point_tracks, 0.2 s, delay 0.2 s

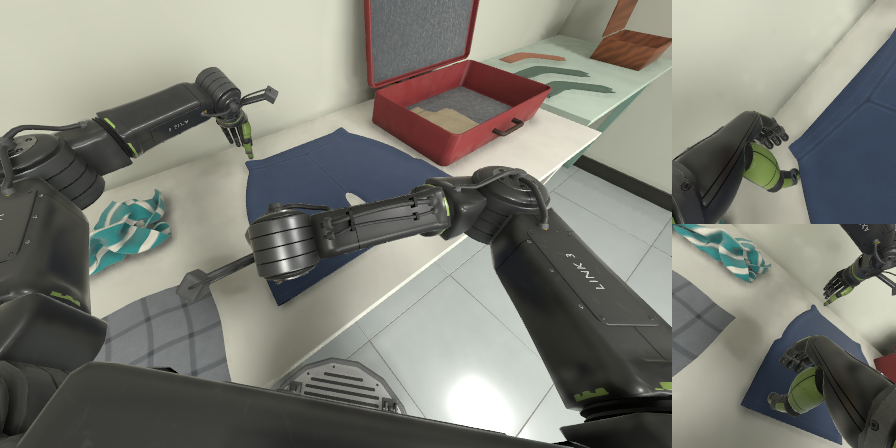R -124 80 460, -1 62 78, -52 -67 53, 47, tips 15 16 125, 21 78 125, 4 78 125, -12 79 122, -27 80 109. L -251 -218 686, 0 63 78, 33 74 -59, 47, tips 15 -16 125, 21 -77 126, 4 -78 125, -12 -79 122, -28 -80 109. Base. Head 9 52. Camera 498, 0 -62 -79
0: (255.0, 226.0, 0.366)
1: (277.4, 278.0, 0.442)
2: (264.5, 251.5, 0.478)
3: (0.015, 0.016, 0.125)
4: (0.021, 0.078, 0.125)
5: (0.004, 0.078, 0.125)
6: (-0.012, 0.079, 0.122)
7: (-0.027, 0.080, 0.109)
10: (234.1, 104.8, 0.593)
11: (249.0, 153.6, 0.666)
12: (246.5, 140.9, 0.706)
13: (0.015, -0.016, 0.125)
14: (0.021, -0.077, 0.126)
15: (0.004, -0.078, 0.125)
16: (-0.012, -0.079, 0.122)
17: (-0.028, -0.080, 0.109)
base: (0.000, 0.000, 0.000)
head: (0.149, 0.901)

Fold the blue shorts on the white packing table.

0: (262.3, 243.3, 0.405)
1: (281.7, 288.6, 0.481)
2: (269.4, 263.2, 0.516)
3: (0.015, 0.016, 0.124)
7: (-0.027, 0.081, 0.109)
10: (241.4, 126.8, 0.638)
11: (254.6, 170.1, 0.712)
12: (252.3, 157.2, 0.752)
15: (0.004, -0.079, 0.125)
16: (-0.012, -0.078, 0.122)
17: (-0.028, -0.081, 0.109)
